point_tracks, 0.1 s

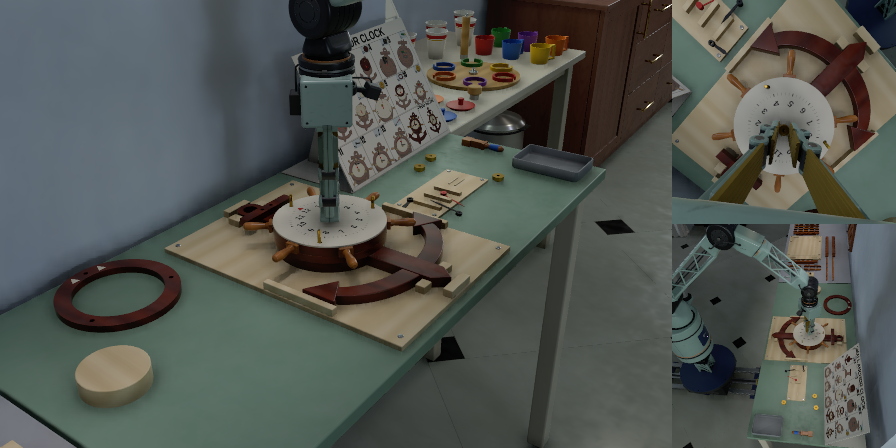R -11 -32 1310, 1 89 46, -1 46 -89, 20. Base. Camera 657, -1 -89 -46
0: (327.3, 139.5, 1.255)
1: (328.8, 199.3, 1.328)
2: (328.5, 209.5, 1.293)
base: (0.000, 0.000, 0.000)

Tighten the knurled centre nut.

0: (327.2, 140.0, 1.255)
1: (332.2, 200.4, 1.326)
2: (325.0, 209.1, 1.296)
